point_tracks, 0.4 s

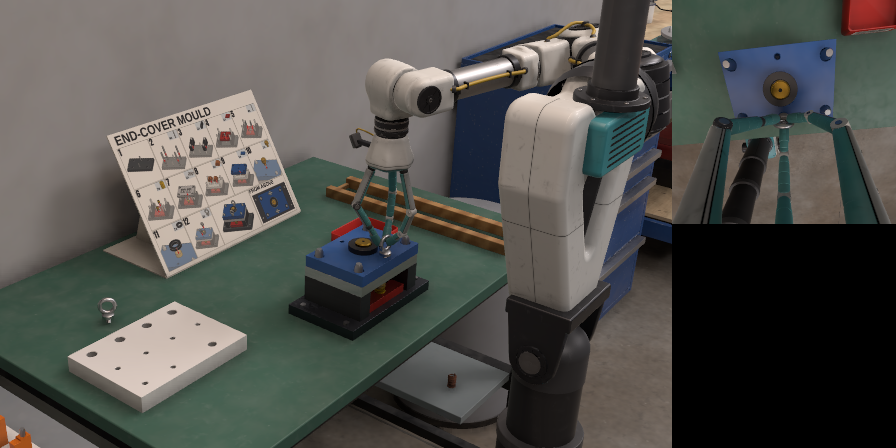R 91 27 1701, -2 91 42, 96 -10 27, 11, tips 0 -14 199, 12 5 199, -7 4 197. Base. Camera 1735, 3 -91 -42
0: (387.8, 176.9, 1.651)
1: (376.8, 238.9, 1.697)
2: (392.6, 237.2, 1.706)
3: (0.000, -0.014, 0.199)
4: (0.012, 0.005, 0.199)
5: (-0.007, 0.004, 0.197)
base: (0.000, 0.000, 0.000)

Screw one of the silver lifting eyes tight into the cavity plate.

0: (388.8, 177.6, 1.651)
1: (379.2, 237.9, 1.703)
2: (391.8, 239.8, 1.697)
3: (0.000, 0.004, 0.193)
4: (-0.009, -0.005, 0.190)
5: (0.008, -0.005, 0.191)
